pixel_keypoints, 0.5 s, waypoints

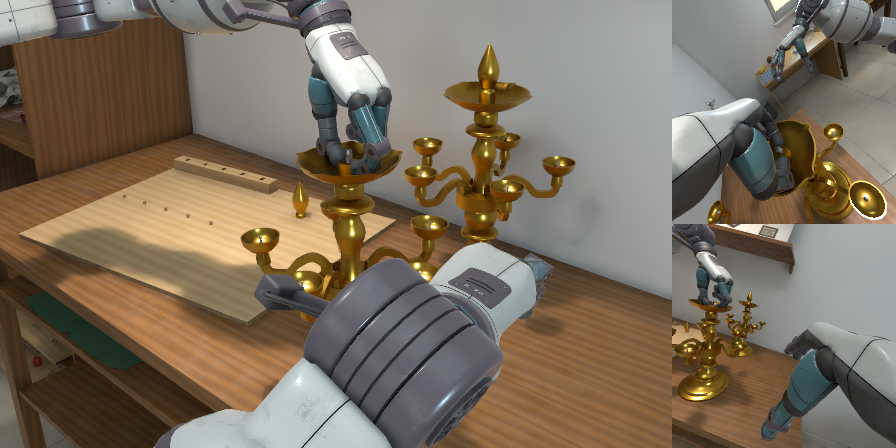R 105 108 675, 5 56 83, 64 -66 40, 119, tips 21 -14 152, 30 130 154, 6 130 155. L 18 -64 958, 3 92 40, -60 -30 75, 10, tips 23 -37 133, 26 -79 135, 9 -56 79. Base. Camera 664, -3 -91 -42

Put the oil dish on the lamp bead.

R636584500t500500500i500500500m500500500 L512266498505409501524420496t500506500i499497500m500500500 B500500500
